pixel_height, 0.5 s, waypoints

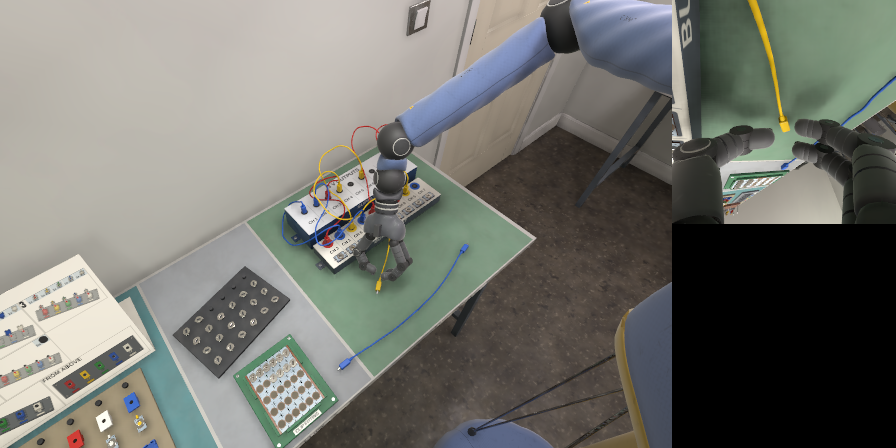R 82 886 514, -9 82 -57, 86 -22 -46, 21, tips 0 -23 159, 15 21 160, -15 21 160. Base. Camera 921, -3 79 62, 100 4 0

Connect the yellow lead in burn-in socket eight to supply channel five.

R379277024500508500499t500500500i500500500m500500500 B500500500
